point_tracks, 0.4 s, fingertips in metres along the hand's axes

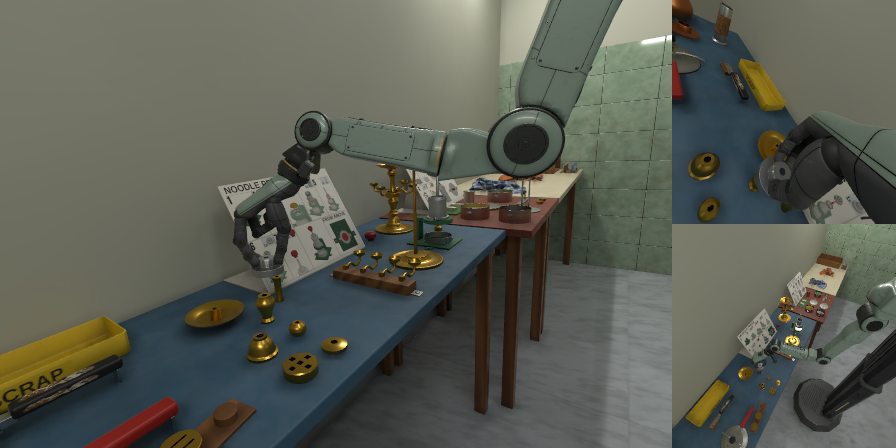R -142 64 701, 7 97 23, -100 5 9, 26, tips 20 29 149, 31 74 150, 8 75 150, -14 51 67. Base. Camera 357, -8 -97 -23
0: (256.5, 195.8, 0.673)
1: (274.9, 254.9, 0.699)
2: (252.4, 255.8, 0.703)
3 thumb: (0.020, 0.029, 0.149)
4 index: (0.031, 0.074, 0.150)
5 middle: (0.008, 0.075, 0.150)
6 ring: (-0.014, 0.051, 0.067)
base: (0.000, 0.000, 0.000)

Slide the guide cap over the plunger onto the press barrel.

0: (288.3, 172.1, 0.742)
1: (300.7, 226.8, 0.768)
2: (286.6, 227.5, 0.770)
3 thumb: (0.022, 0.056, 0.141)
4 index: (0.028, 0.061, 0.145)
5 middle: (0.008, 0.061, 0.144)
6 ring: (-0.013, 0.051, 0.068)
